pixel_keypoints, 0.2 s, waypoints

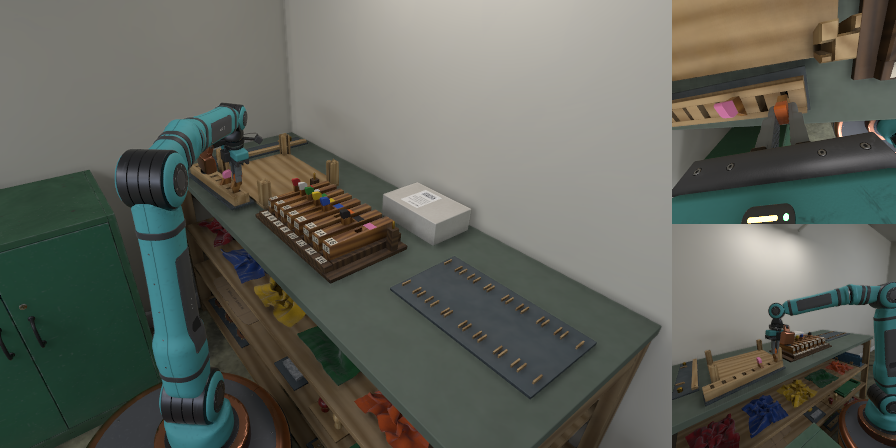R -345 -163 1528, -7 78 62, 62 52 -59, 14. Base. Camera 1610, -1 -86 -51

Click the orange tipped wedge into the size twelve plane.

R394378513398425503400428507 B500500500
